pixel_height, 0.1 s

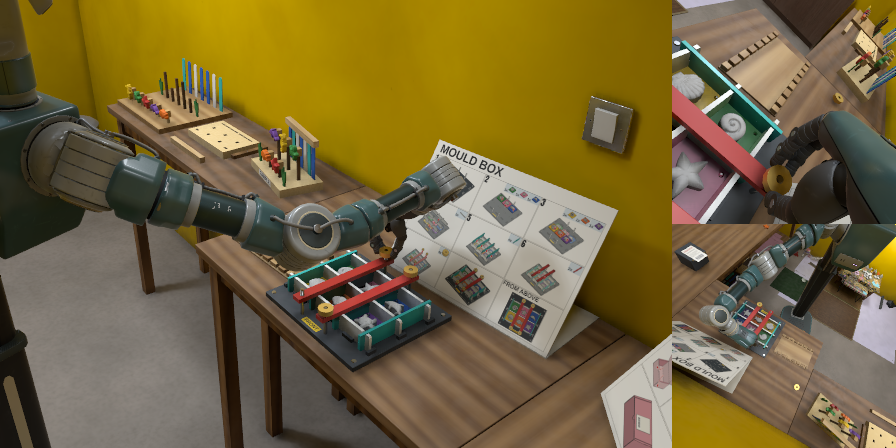R 121 751 1201, -1 100 0, -74 -1 68, 21, tips 15 28 124, 24 64 126, 6 63 125, -10 43 56, -22 42 51. Base. Camera 833, 1 50 87, 100 -2 0

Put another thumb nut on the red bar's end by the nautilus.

R386249081500500502485t503521494i498487496m500492497r500500500l500500500 B500500500
